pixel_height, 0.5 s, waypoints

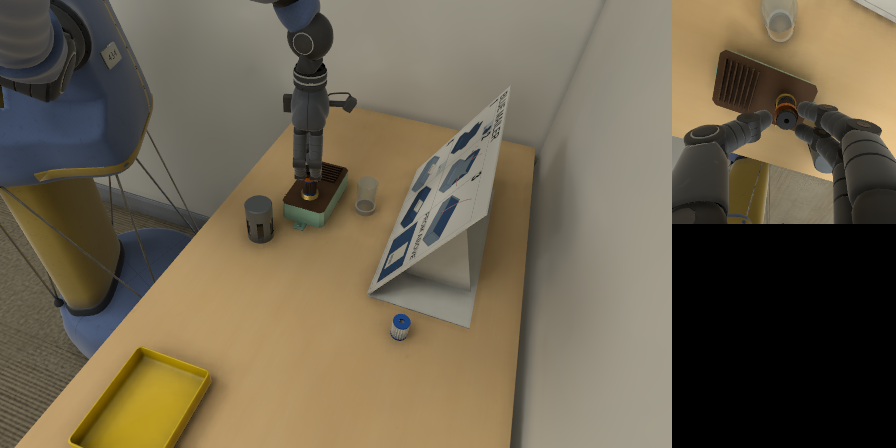R -28 562 758, 0 100 0, -5 0 -100, 29, tips 0 -26 176, 15 26 178, -15 25 178. Base. Camera 686, 3 69 72, 100 -5 0

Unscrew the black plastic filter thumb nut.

R310165124500609500500t500500500i500501500m500500500 B500500500
